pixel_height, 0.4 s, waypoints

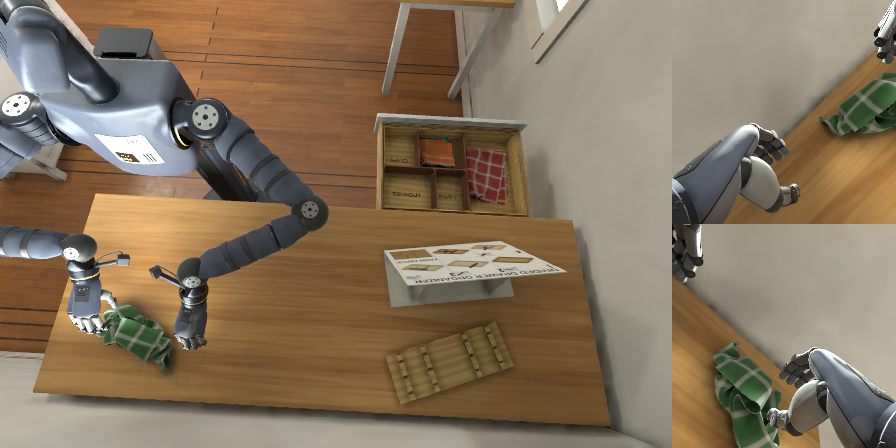R -628 916 19, -6 95 -30, 4 -30 -95, 44, tips 15 17 125, 21 76 125, 4 76 125, -12 77 122, -28 78 110. L -377 911 -12, -4 99 -14, 26 15 95, 44, tips 15 -18 124, 21 -76 125, 4 -76 125, -13 -77 121, -27 -79 109. Base. Camera 1202, 1 95 30, 100 -1 0

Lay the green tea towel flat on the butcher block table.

R148318248460523517501t500500500i500500500m500500500r500500500l500500500 L206345277505525498501t500500500i500500500m500500500r500500500l500500500
